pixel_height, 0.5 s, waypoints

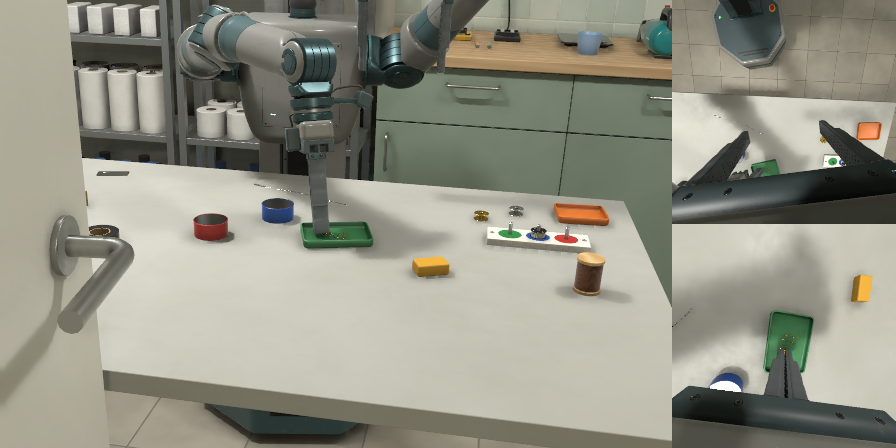R -13 471 1191, 9 97 -24, 11 -25 -96, 2. L 123 254 1429, 0 100 0, 100 0 1, 128. Camera 491, 1 37 93, 100 -2 0

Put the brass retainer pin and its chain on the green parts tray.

R318206049500500500513 L401063237500500500500
